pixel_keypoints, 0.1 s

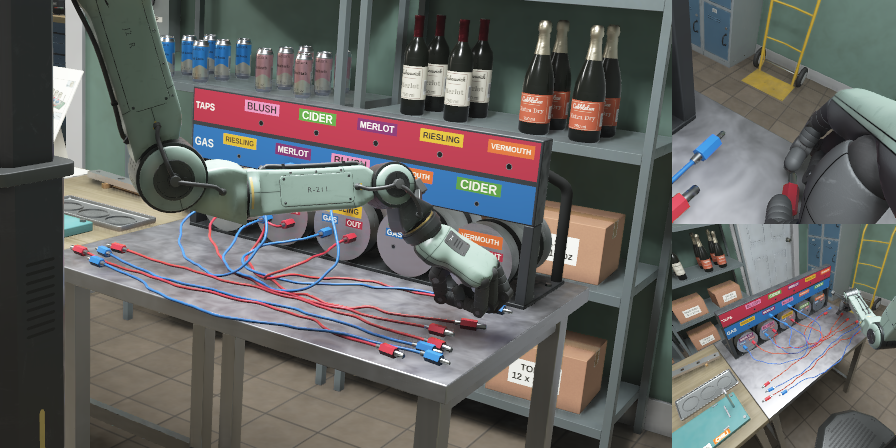R 220 141 1601, 9 84 54, 91 16 -39, 15, tips 22 33 129, 23 80 131, 8 53 89, -13 48 80. Base. Camera 558, 7 -96 -25

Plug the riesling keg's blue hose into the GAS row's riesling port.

R632537502622622502644629501t500500500i500500500m500500500r500500500 B500500500
